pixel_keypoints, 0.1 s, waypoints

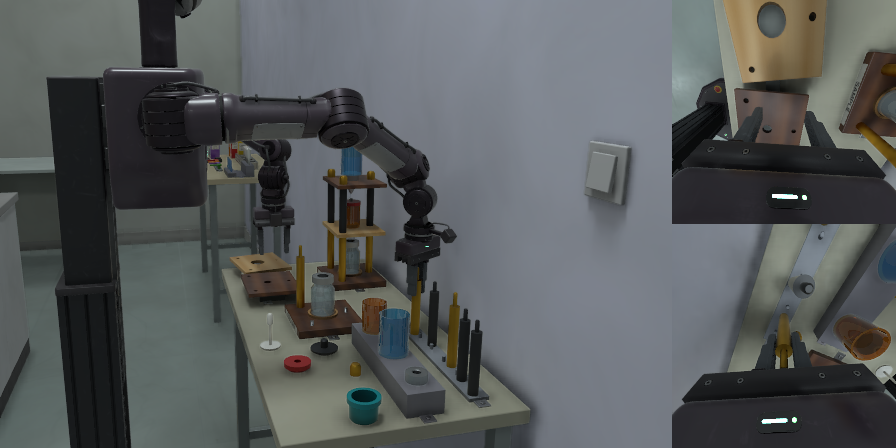R 185 149 1459, -2 97 23, -70 16 -69, 20. L -176 72 1795, -1 97 23, 96 -5 27, 61. Base. Camera 602, 1 -97 -23

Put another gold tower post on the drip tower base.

R581520499583593498574598501 L437475500 B500500500
